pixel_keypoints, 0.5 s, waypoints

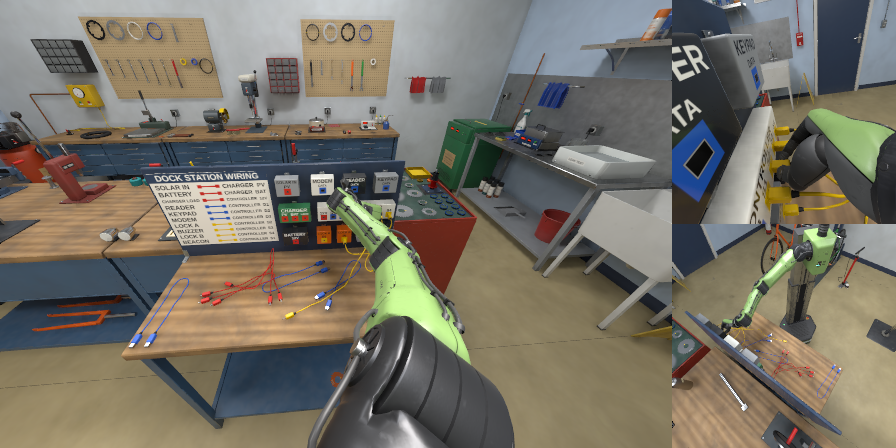R 139 -32 898, 11 23 97, 98 12 -14, 0, tips 11 38 122, 16 59 125, 6 46 62, -10 44 56. Base. Head -60 36. Camera 714, 0 -82 -58

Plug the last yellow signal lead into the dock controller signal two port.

R535475497530487499538487497t500495500i499505500m500500500r500500500
